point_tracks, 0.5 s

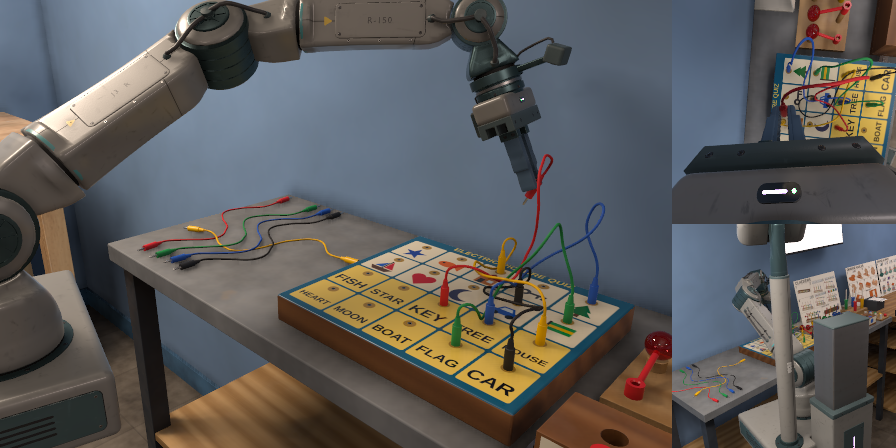R 264 -60 786, 34 93 9, -57 28 -77, 10. Base. Camera 1222, 0 -94 -34
0: (500.9, 95.3, 0.776)
1: (532.3, 176.9, 0.798)
2: (525.5, 181.7, 0.775)
base: (0.000, 0.000, 0.000)

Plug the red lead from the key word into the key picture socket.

0: (489.1, 166.7, 0.799)
1: (546.2, 232.0, 0.800)
2: (543.8, 236.7, 0.784)
